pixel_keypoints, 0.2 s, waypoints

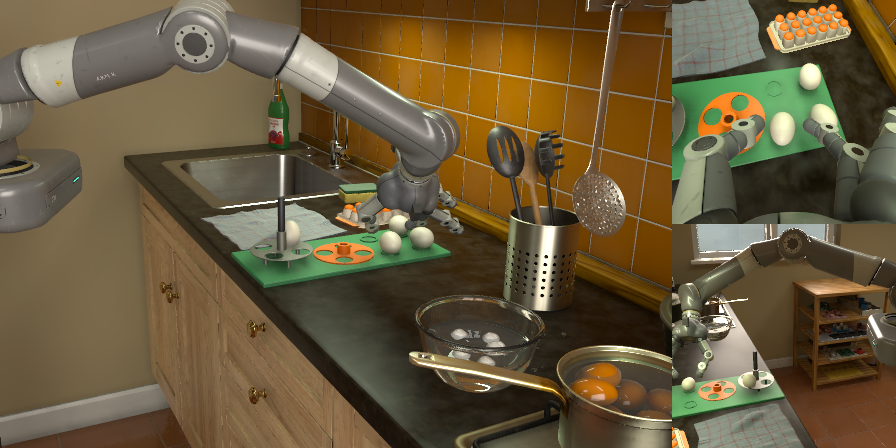R 111 -1 1456, -14 50 86, 98 -7 21, 52, tips 0 -39 176, 30 125 157, 0 37 178, -30 124 157. Base. Camera 514, 1 -95 -30

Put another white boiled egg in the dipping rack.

R569465506537516504574511505t500500500i500501499m500500500r500500501 B500500500
